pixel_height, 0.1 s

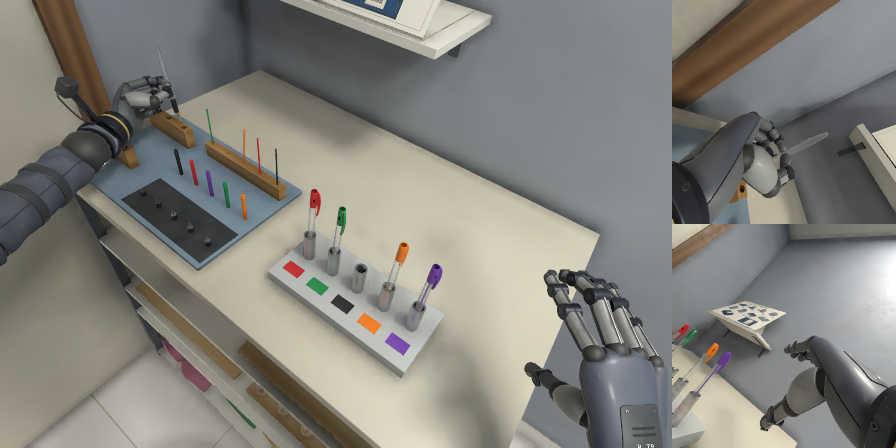R 257 372 215, -6 43 90, -3 -90 43, 96, tips 15 -12 123, 21 106 124, 4 106 125, -13 107 122, -28 104 102. L -295 412 748, 79 -12 61, 60 -11 -79, 0, tips 18 -36 107, 19 -53 108, 6 -44 64, -10 -42 58, -22 -41 52. Base. Camera 553, 6 72 69, 100 -8 0

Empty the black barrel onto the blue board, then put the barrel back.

R545327180t500500500i500500500m500500500r500500500l500500500 L168077152500500500501t501495498i500504498m500500500r500501500l501500500 B500500500
